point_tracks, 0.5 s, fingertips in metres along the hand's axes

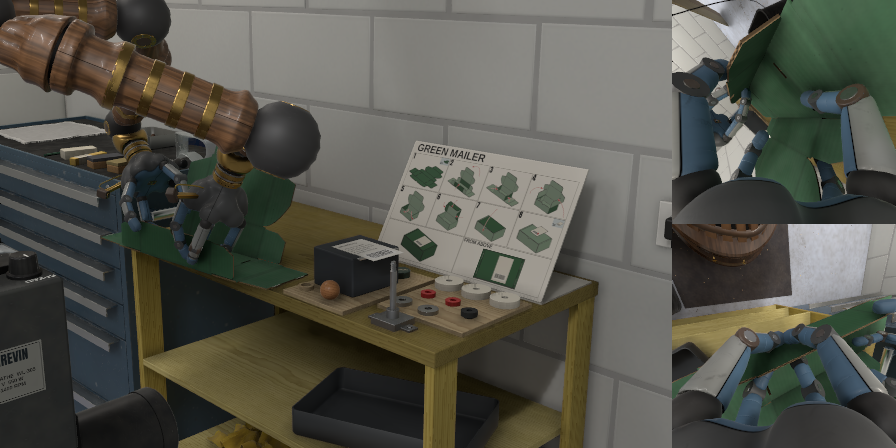R -283 62 1784, -41 80 43, 12 -42 90, 0, tips 0 -10 177, 13 -2 176, 0 10 177, -11 3 175. L -353 -5 1937, 48 79 -38, -56 61 56, 76, tips 0 45 179, 98 0 179, 0 -50 179, -73 -1 178. Base. Camera 573, 0 -96 -27
0: (214.5, 205.0, 1.732)
1: (192.1, 256.0, 1.775)
2: (194.7, 251.5, 1.793)
3 thumb: (0.000, -0.010, 0.177)
4 index: (0.013, -0.002, 0.176)
5 middle: (0.000, 0.010, 0.177)
6 ring: (-0.011, 0.003, 0.175)
10: (150.1, 178.0, 1.983)
11: (162.3, 234.0, 1.964)
12: (182.6, 206.9, 1.910)
13 thumb: (0.000, 0.045, 0.179)
14 index: (0.098, 0.000, 0.179)
15 middle: (0.000, -0.050, 0.179)
16 ring: (-0.073, -0.001, 0.178)
base: (0.000, 0.000, 0.000)

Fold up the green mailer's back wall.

0: (206.2, 205.7, 1.720)
1: (190.4, 257.0, 1.773)
2: (192.8, 251.6, 1.790)
3 thumb: (-0.004, 0.016, 0.158)
4 index: (-0.005, 0.003, 0.165)
5 middle: (0.002, -0.031, 0.140)
6 ring: (0.022, 0.000, 0.149)
10: (145.8, 185.8, 1.974)
11: (163.5, 241.1, 1.966)
12: (179.0, 215.4, 1.904)
13 thumb: (0.000, 0.044, 0.179)
14 index: (0.097, 0.000, 0.180)
16 ring: (-0.073, -0.001, 0.180)
